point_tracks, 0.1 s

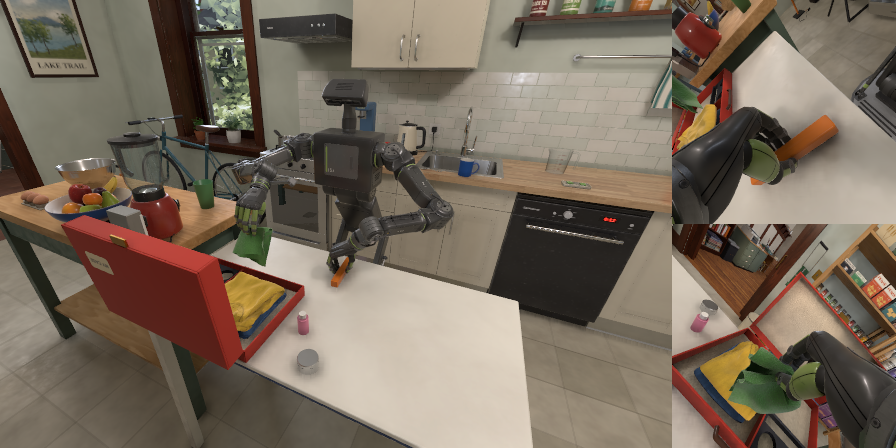R -263 22 954, -13 98 13, -10 11 -99, 0, tips 16 44 122, 22 56 126, 3 56 125, -12 50 121, -28 51 110. L 23 163 1096, -1 89 45, 90 20 -38, 21, tips 16 -29 124, 21 -65 126, 4 -65 125, -12 -63 122, -27 -61 109. Base. Camera 1469, 1 -89 -45
0: (256.0, 192.3, 0.939)
1: (253.5, 229.5, 0.964)
2: (251.1, 230.3, 0.944)
3: (0.016, 0.044, 0.122)
4: (0.022, 0.056, 0.126)
5: (0.003, 0.056, 0.125)
6: (-0.012, 0.050, 0.121)
7: (-0.028, 0.051, 0.110)
10: (341.8, 239.1, 1.042)
11: (346.4, 269.1, 1.088)
12: (336.1, 266.2, 1.104)
13: (0.016, -0.029, 0.124)
14: (0.021, -0.065, 0.126)
15: (0.004, -0.065, 0.125)
16: (-0.012, -0.063, 0.122)
17: (-0.027, -0.061, 0.109)
base: (0.000, 0.000, 0.000)

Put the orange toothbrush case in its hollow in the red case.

0: (256.0, 192.2, 0.939)
1: (253.5, 229.4, 0.964)
2: (251.2, 230.3, 0.944)
3: (0.021, 0.079, 0.099)
4: (0.019, 0.031, 0.113)
5: (0.005, 0.043, 0.119)
6: (-0.013, 0.050, 0.122)
7: (-0.027, 0.051, 0.110)
10: (341.9, 237.1, 1.039)
11: (344.5, 266.7, 1.088)
12: (338.0, 264.9, 1.098)
13: (0.016, -0.045, 0.119)
14: (0.020, -0.054, 0.123)
15: (0.004, -0.061, 0.124)
16: (-0.013, -0.061, 0.121)
